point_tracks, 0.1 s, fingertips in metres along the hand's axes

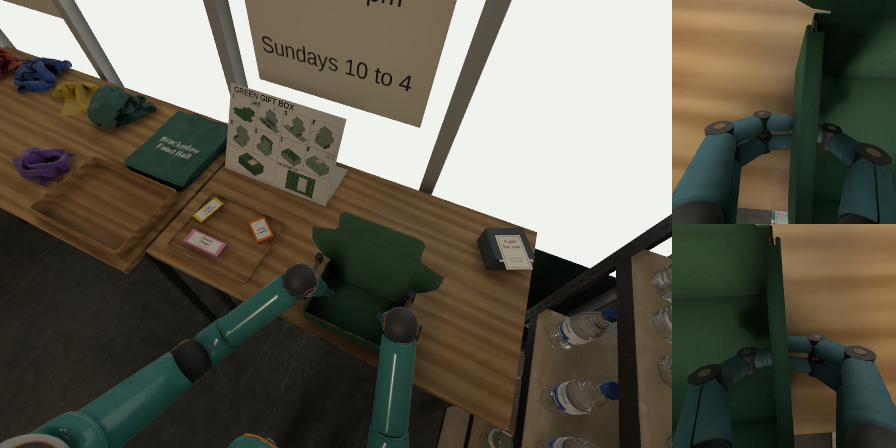R 170 274 887, 16 29 94, 90 35 -26, 4, tips 0 -13 129, 12 8 129, -12 8 129. L -58 182 943, 9 25 96, 91 37 -18, 4, tips 0 24 133, 12 2 125, -12 3 127. Base. Camera 904, 2 -56 -83
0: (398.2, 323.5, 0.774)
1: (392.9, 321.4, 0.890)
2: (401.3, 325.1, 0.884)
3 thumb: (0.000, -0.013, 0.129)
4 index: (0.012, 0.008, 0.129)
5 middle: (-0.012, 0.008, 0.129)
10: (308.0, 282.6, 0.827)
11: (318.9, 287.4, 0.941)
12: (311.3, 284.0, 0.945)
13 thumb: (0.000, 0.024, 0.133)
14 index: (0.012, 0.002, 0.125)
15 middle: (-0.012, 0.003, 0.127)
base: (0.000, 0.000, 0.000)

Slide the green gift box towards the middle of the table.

0: (398.6, 323.6, 0.773)
1: (394.0, 321.7, 0.889)
2: (401.0, 324.9, 0.884)
3 thumb: (0.000, 0.004, 0.117)
4 index: (0.012, -0.004, 0.122)
5 middle: (-0.012, -0.004, 0.122)
10: (307.7, 282.6, 0.827)
11: (317.8, 287.0, 0.941)
12: (311.6, 284.2, 0.945)
13 thumb: (0.000, 0.005, 0.123)
14 index: (0.012, 0.016, 0.113)
15 middle: (-0.012, 0.016, 0.115)
base: (0.051, 0.010, 0.000)
